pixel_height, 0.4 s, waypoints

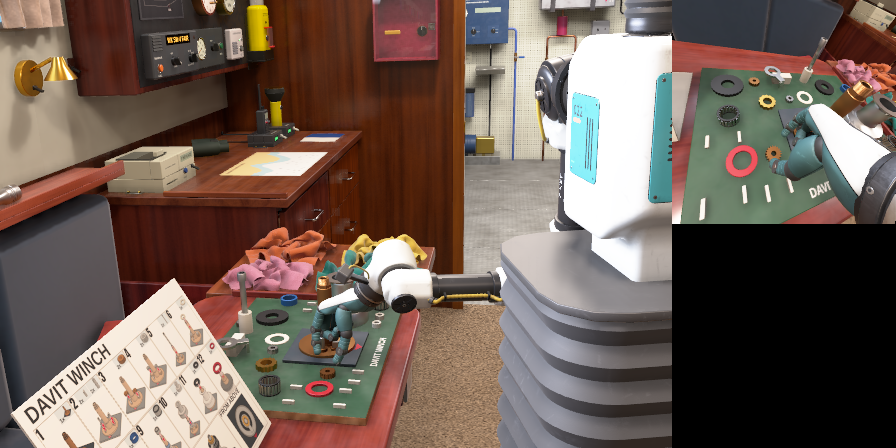R -43 616 1224, -24 95 -22, -67 0 74, 25, tips 15 19 125, 15 74 125, 7 43 74, -10 40 66, -21 39 60. Base. Camera 677, -1 28 96, 100 4 0

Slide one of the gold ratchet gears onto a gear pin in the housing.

R328368028492500506501t500500500i500500500m500500500r500500500l500500500 B500500500
